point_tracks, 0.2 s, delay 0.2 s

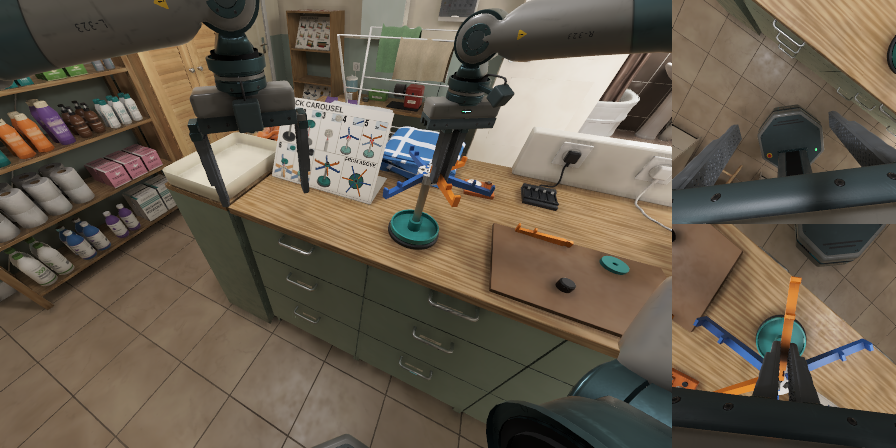R 238 -110 577, 0 74 67, -100 4 -4, 11. L -124 -59 443, 0 74 67, 96 -20 22, 128. Base. Camera 540, 0 -74 -67
0: (454.6, 123.0, 0.497)
1: (444.6, 175.2, 0.578)
2: (431.5, 175.7, 0.577)
10: (249.6, 121.2, 0.362)
11: (306.0, 183.0, 0.459)
12: (221.0, 197.2, 0.426)
base: (0.000, 0.000, 0.000)

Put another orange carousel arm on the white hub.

0: (454.1, 127.0, 0.503)
1: (441.9, 178.2, 0.584)
2: (433.5, 178.5, 0.583)
10: (249.9, 121.1, 0.362)
11: (306.2, 183.1, 0.459)
12: (221.2, 197.1, 0.426)
